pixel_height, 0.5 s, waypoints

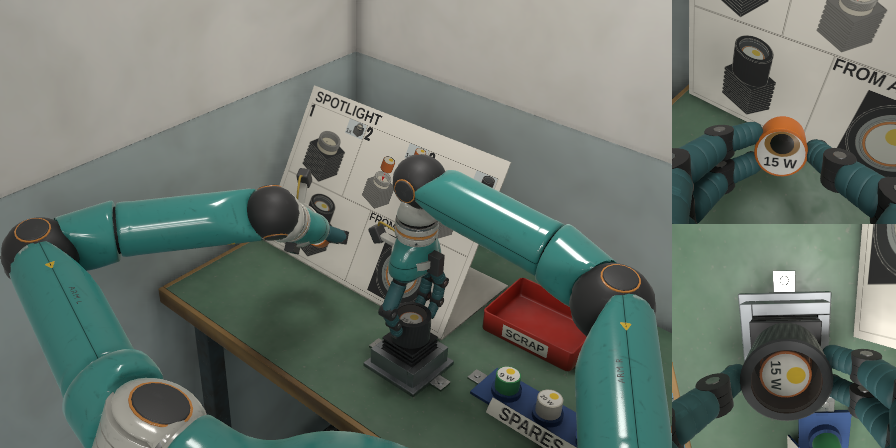R 107 814 980, -1 100 1, 67 0 74, 50, tips 0 -33 145, 12 34 146, -12 34 147. L -33 768 1129, 23 65 73, 95 0 -31, 28, tips 0 23 145, 12 -22 146, -12 -22 146. Base. Camera 911, 0 55 83, 100 0 0

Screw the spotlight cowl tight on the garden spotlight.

R410316097499634501486t500529490i500477494m500477494 L317234144500500500485t500488496i500509498m500509498 B500500500
